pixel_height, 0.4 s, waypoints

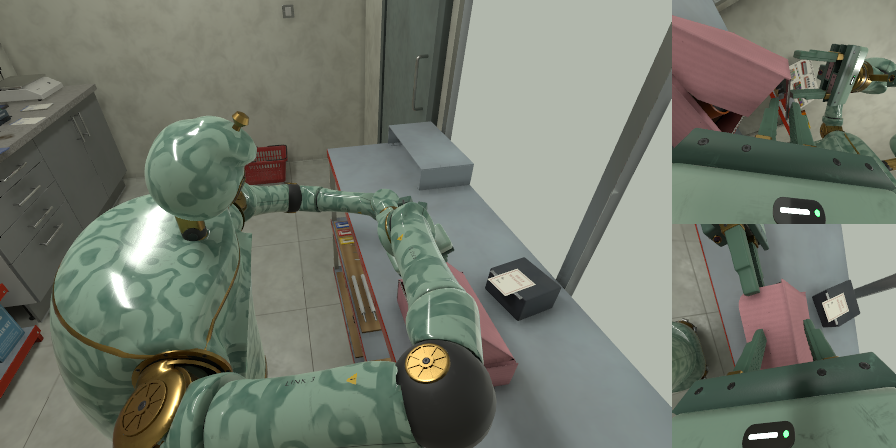R 175 523 562, 36 80 48, 87 -47 13, 53. L 148 556 632, 18 0 -98, -56 -82 -10, 16. Base. Camera 722, -2 59 81, 100 4 0

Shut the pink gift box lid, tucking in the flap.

R428263200500500500500 L417243157518486514499 B500500500
